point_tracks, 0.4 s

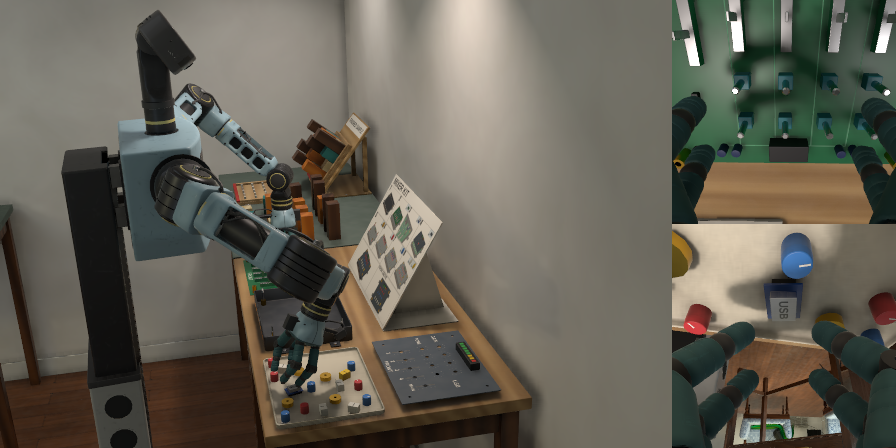R -100 310 1646, -40 91 11, 42 29 -86, 35, tips 19 -26 131, 19 25 131, -19 25 131, -19 -26 131. L -144 79 2255, 4 94 34, -19 -32 93, 98, tips 19 57 131, 19 -57 131, -19 -57 131, -19 57 131. Base. Camera 902, -4 -94 -34
0: (309.4, 320.3, 1.632)
1: (281.9, 366.2, 1.670)
2: (291.6, 378.2, 1.622)
3: (0.019, -0.026, 0.131)
4: (0.019, 0.025, 0.131)
5: (-0.019, 0.025, 0.131)
6: (-0.019, -0.026, 0.131)
10: (281.5, 210.9, 2.215)
11: (281.8, 243.6, 2.310)
12: (287.0, 258.3, 2.200)
13: (0.019, 0.057, 0.131)
14: (0.019, -0.057, 0.131)
15: (-0.019, -0.057, 0.131)
16: (-0.019, 0.057, 0.131)
base: (0.000, 0.000, 0.000)

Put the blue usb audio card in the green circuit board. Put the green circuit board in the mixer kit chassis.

0: (309.1, 322.9, 1.632)
1: (281.6, 368.7, 1.670)
2: (291.4, 380.8, 1.622)
4: (0.019, 0.026, 0.131)
5: (-0.019, 0.026, 0.131)
10: (281.6, 212.8, 2.217)
11: (281.8, 245.4, 2.313)
12: (287.1, 260.2, 2.203)
14: (0.019, -0.058, 0.131)
15: (-0.019, -0.058, 0.131)
16: (-0.019, 0.058, 0.131)
